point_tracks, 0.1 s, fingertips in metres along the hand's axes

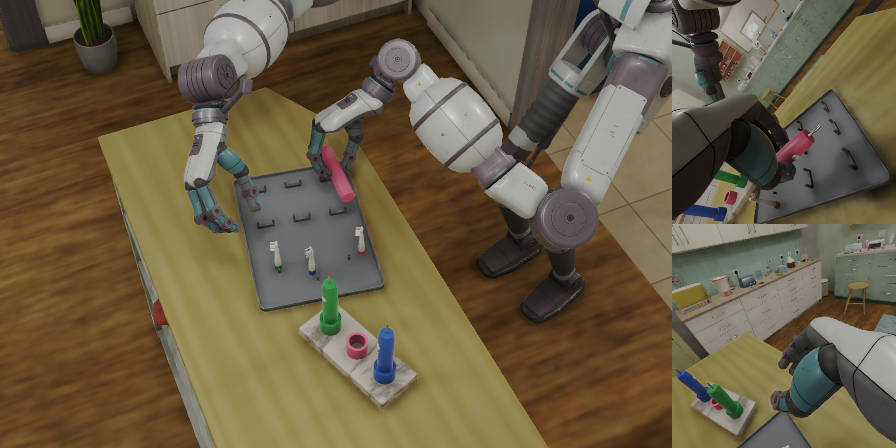R -172 -19 1714, 54 79 30, -62 61 -50, 39, tips 22 28 153, 30 88 155, 6 87 154. L -4 -120 1942, -6 87 49, 92 -14 37, 23, tips 22 -36 153, 30 -79 154, 6 -79 155. Camera 1537, -1 -64 -77
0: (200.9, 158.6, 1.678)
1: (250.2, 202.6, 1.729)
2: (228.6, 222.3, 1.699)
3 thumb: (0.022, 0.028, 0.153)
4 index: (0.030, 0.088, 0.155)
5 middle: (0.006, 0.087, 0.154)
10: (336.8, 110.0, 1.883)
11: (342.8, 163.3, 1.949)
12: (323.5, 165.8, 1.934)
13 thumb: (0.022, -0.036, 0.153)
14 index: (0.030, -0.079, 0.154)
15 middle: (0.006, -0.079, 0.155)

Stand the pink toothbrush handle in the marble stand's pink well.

0: (201.1, 158.8, 1.678)
1: (250.3, 202.8, 1.729)
2: (228.7, 222.5, 1.700)
4 index: (0.030, 0.088, 0.154)
10: (342.9, 105.7, 1.848)
11: (340.2, 159.3, 1.916)
12: (328.4, 161.1, 1.901)
13 thumb: (0.022, -0.049, 0.149)
14 index: (0.030, -0.070, 0.152)
15 middle: (0.006, -0.074, 0.153)
